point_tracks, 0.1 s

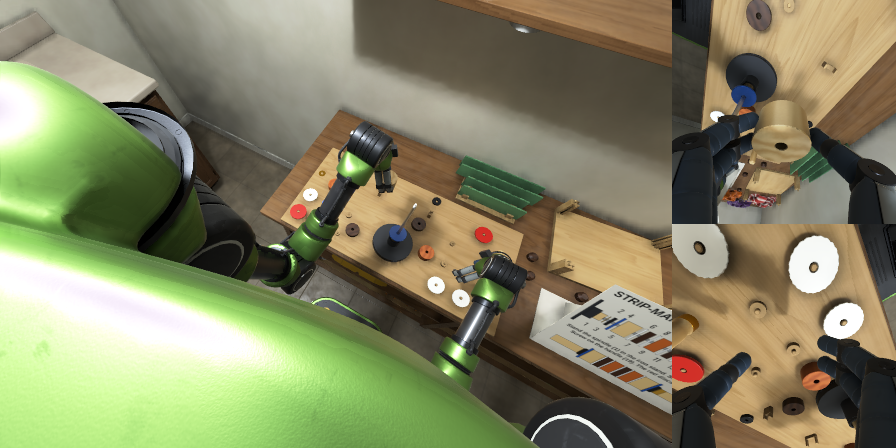R 435 147 818, -10 26 96, -88 43 -21, 66, tips 0 -42 146, 12 41 147, -12 41 147. L 153 -136 739, 32 42 85, 15 -91 39, 47, tips 0 31 145, 12 -33 147, -12 -32 147. Base. Camera 911, 0 -40 -91
0: (492.8, 264.1, 0.703)
1: (477.0, 261.6, 0.827)
2: (456.8, 273.9, 0.810)
3: (0.000, -0.042, 0.146)
4: (0.012, 0.041, 0.147)
5: (-0.012, 0.041, 0.147)
10: (379.7, 150.5, 0.637)
11: (387.2, 168.3, 0.752)
12: (385.6, 186.9, 0.726)
13: (0.000, 0.031, 0.145)
14: (0.012, -0.033, 0.147)
15: (-0.012, -0.032, 0.147)
base: (0.000, 0.000, 0.000)

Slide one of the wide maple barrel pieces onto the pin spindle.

0: (514.5, 272.7, 0.701)
1: (497.9, 271.3, 0.823)
2: (476.5, 282.2, 0.808)
3: (0.000, -0.043, 0.146)
4: (0.012, 0.042, 0.147)
5: (-0.012, 0.042, 0.147)
10: (394.2, 144.5, 0.568)
11: (400.0, 167.9, 0.680)
12: (398.7, 183.8, 0.659)
13: (0.000, 0.023, 0.144)
14: (0.012, -0.025, 0.145)
15: (-0.012, -0.025, 0.146)
